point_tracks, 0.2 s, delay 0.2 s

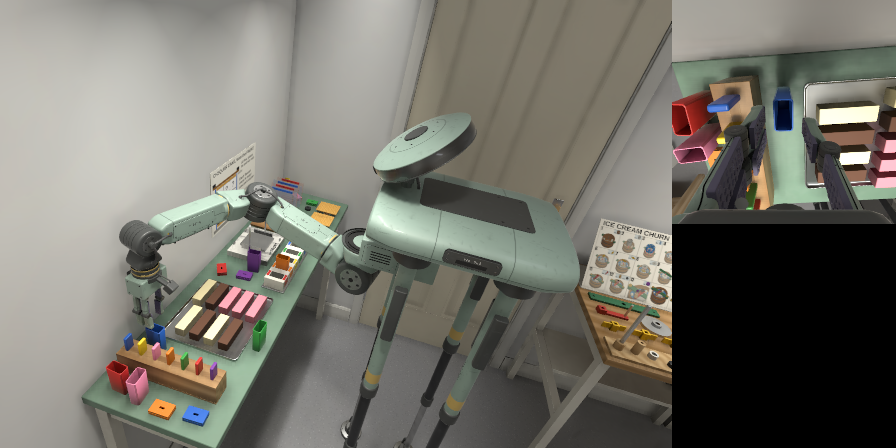R -486 238 1028, -15 84 53, 34 -46 82, 38. Base. Camera 947, 14 -84 -53
0: (146.2, 278.6, 0.965)
1: (143.1, 320.4, 1.004)
2: (159.0, 306.0, 1.052)
base: (0.000, 0.000, 0.000)

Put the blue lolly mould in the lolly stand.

0: (150.2, 293.1, 0.990)
1: (147.4, 333.5, 1.029)
2: (162.2, 318.6, 1.078)
